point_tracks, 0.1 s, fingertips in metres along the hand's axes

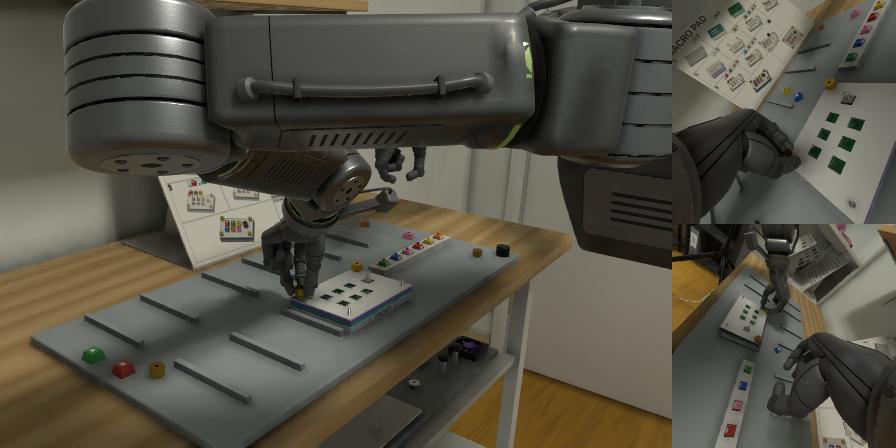R 98 -62 953, -3 96 29, -84 14 -52, 11, tips 15 23 90, 14 56 91, 6 36 62, -8 34 55, -18 33 50. L -44 80 788, -2 95 30, 45 28 -85, 7, tips 18 -29 104, 18 -51 105, 1 -46 105, -8 -35 53, -18 -33 48. Base. Camera 361, 3 -95 -30
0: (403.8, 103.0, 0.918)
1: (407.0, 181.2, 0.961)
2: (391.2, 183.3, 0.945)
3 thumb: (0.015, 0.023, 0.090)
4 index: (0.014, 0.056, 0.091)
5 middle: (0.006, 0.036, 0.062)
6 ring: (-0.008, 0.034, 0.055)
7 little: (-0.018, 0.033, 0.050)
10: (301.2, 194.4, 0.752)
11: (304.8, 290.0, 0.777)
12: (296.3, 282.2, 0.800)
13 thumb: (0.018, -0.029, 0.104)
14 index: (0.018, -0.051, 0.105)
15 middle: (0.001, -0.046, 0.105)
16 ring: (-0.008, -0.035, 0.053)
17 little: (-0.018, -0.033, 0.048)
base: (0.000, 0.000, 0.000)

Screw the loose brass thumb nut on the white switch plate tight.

0: (403.8, 103.0, 0.918)
1: (407.0, 181.3, 0.961)
2: (391.3, 183.3, 0.946)
4 index: (0.014, 0.057, 0.091)
10: (301.1, 194.3, 0.752)
11: (303.5, 288.9, 0.780)
12: (297.2, 283.1, 0.797)
13 thumb: (0.013, -0.037, 0.102)
14 index: (0.016, -0.042, 0.103)
15 middle: (0.003, -0.043, 0.104)
17 little: (-0.018, -0.033, 0.047)
